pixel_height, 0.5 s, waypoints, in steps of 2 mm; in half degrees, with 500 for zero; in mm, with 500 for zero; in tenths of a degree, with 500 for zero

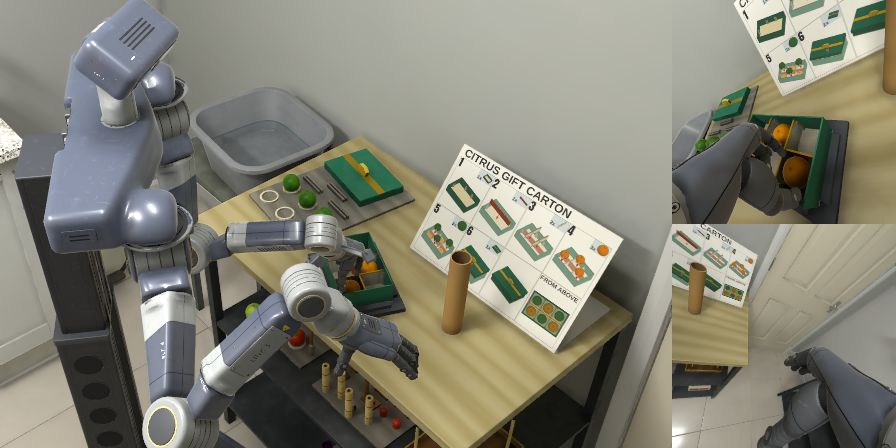R 69 1094 913, 0 100 0, 99 0 15, 96, tips 15 -12 123, 21 106 124, 4 106 125, -13 107 122, -28 104 102. L 39 1361 1395, -2 100 -4, -49 -5 -87, 32, tips 14 -15 125, 15 -79 125, 6 -45 63, -10 -43 56, -22 -42 51. Base. Camera 2335, 0 65 76, 100 0 0

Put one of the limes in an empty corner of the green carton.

R373365621500500500500 L341243505503500499501t501501500i500501500m500501508r500503507l500502504 B500500500
